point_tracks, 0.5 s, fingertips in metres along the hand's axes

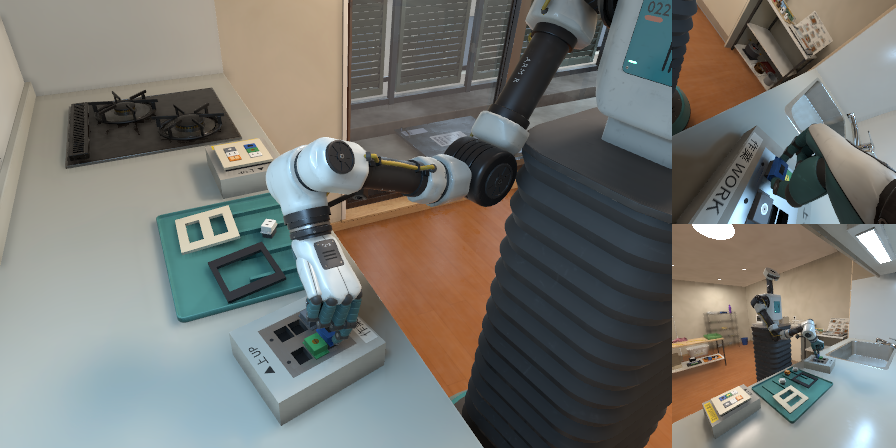R -9 150 729, -14 88 45, 57 45 -69, 12, tips 15 27 124, 15 65 125, 7 45 64, -10 42 57, -22 42 51. Base. Camera 616, 0 -82 -57
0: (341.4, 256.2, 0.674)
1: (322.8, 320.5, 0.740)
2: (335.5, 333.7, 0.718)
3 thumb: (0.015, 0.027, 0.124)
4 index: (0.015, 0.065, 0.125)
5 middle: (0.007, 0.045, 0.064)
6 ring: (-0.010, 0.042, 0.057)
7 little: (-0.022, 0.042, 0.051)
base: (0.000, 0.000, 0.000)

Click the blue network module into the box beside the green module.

0: (344.9, 270.7, 0.693)
1: (328.8, 334.5, 0.754)
2: (336.5, 342.7, 0.740)
3 thumb: (0.016, 0.033, 0.123)
4 index: (0.016, 0.060, 0.124)
5 middle: (0.007, 0.044, 0.066)
6 ring: (-0.010, 0.042, 0.059)
7 little: (-0.021, 0.041, 0.054)
